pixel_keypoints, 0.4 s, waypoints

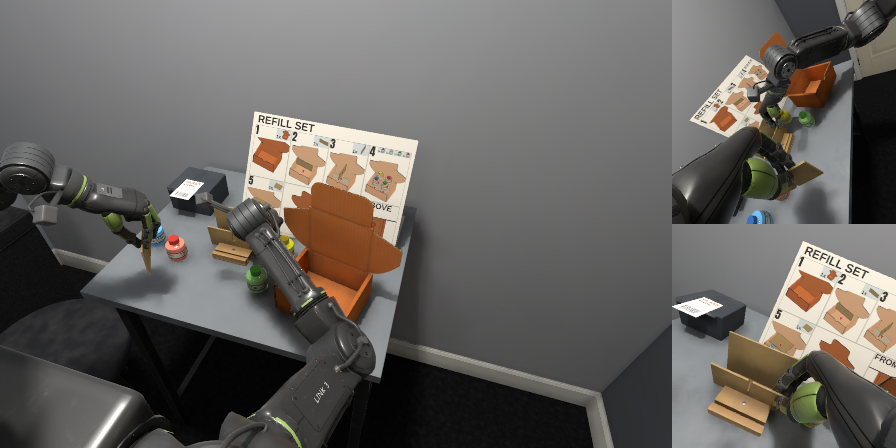R -200 32 932, -29 60 75, 30 -68 67, 0, tips 15 41 125, 24 53 126, 6 54 126, -9 40 59, -21 40 53. L -382 34 767, 1 73 68, -90 30 -31, 0, tips 15 -40 124, 25 -52 125, 6 -54 125, -10 -43 56, -22 -41 51. Base. Camera 1506, 3 -76 -65

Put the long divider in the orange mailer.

R415453460t502517493i498491497m499490495r500501498l500501498 L283453500t504482493i497510495m500508496r500500500l500500500 B500500500
